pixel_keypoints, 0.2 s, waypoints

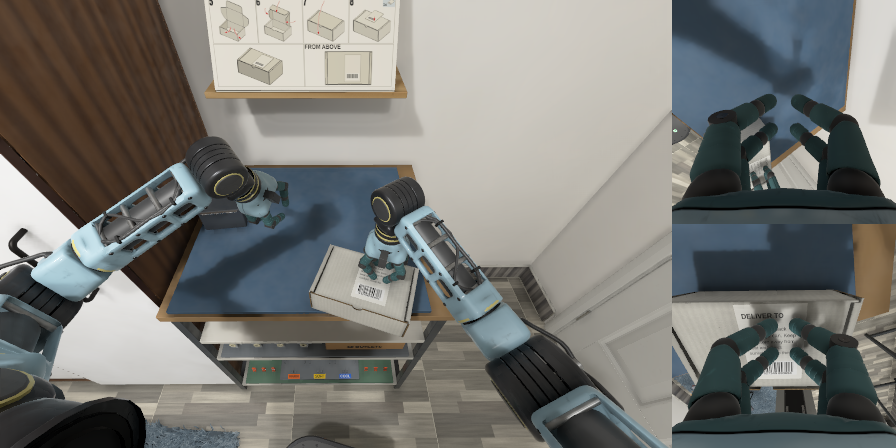R 104 104 639, 1 64 77, 94 25 -22, 11, tips 18 -14 131, 19 13 131, -19 14 131, -19 -14 131. L -134 -37 623, 17 20 97, 28 -95 15, 14, tips 19 15 131, 19 -15 131, -19 -15 131, -19 15 131. Base. Head 14 48. Camera 648, 0 -67 -74

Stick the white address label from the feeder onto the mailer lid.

R549537461533581467550589464t500499500i500501500m500500500r500500501 L414447503442461503436486501i500500500m500500499r500499500 B500500500
